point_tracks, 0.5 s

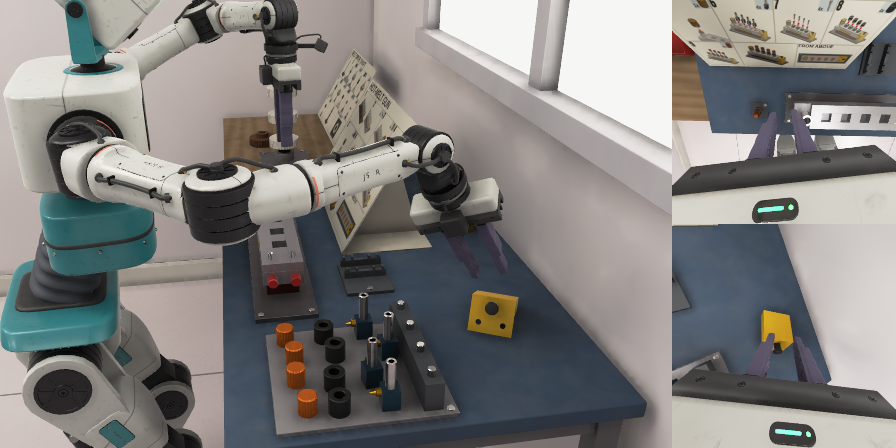R 246 69 1070, 47 67 58, 86 -18 -48, 36. L -111 -185 1425, 1 90 43, 32 40 -86, 26. Base. Camera 627, -1 -90 -43
0: (460.2, 215.5, 1.000)
1: (470.2, 267.8, 1.083)
2: (503.3, 262.7, 1.057)
10: (281.4, 82.1, 1.374)
11: (286.4, 140.5, 1.405)
12: (280.9, 134.3, 1.445)
base: (0.000, 0.000, 0.000)

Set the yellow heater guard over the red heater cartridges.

0: (463.8, 248.1, 0.969)
1: (469.9, 295.4, 1.059)
2: (503.3, 284.3, 1.043)
